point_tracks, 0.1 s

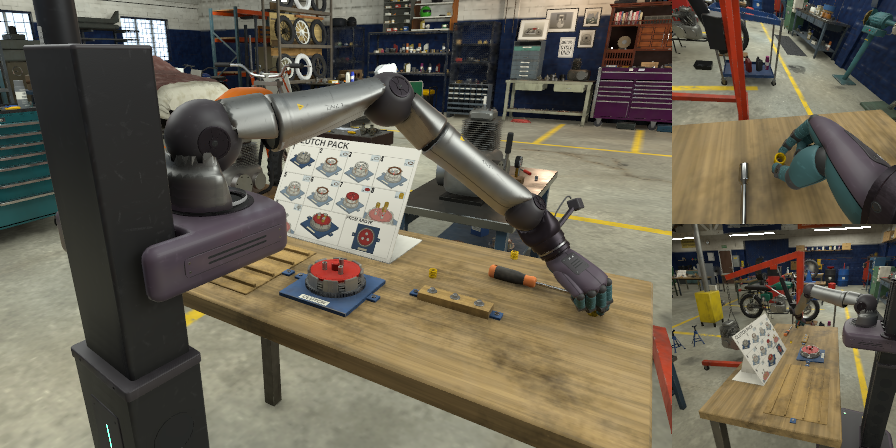R 514 165 930, 38 79 48, 43 31 -85, 6, tips 15 31 125, 16 60 126, 6 44 68, -9 40 60, -21 40 54. Base. Camera 489, 0 -94 -34
0: (585.5, 260.7, 0.872)
1: (587.2, 302.9, 0.940)
2: (598.8, 308.8, 0.919)
3: (0.015, 0.031, 0.125)
4: (0.016, 0.060, 0.126)
5: (0.006, 0.044, 0.068)
6: (-0.009, 0.040, 0.060)
7: (-0.021, 0.040, 0.054)
base: (0.000, 0.000, 0.000)

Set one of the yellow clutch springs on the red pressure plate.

0: (585.7, 260.2, 0.871)
1: (588.5, 303.0, 0.938)
2: (597.5, 307.7, 0.921)
3: (0.016, 0.040, 0.122)
4: (0.017, 0.052, 0.123)
5: (0.006, 0.044, 0.065)
6: (-0.009, 0.041, 0.057)
7: (-0.021, 0.041, 0.052)
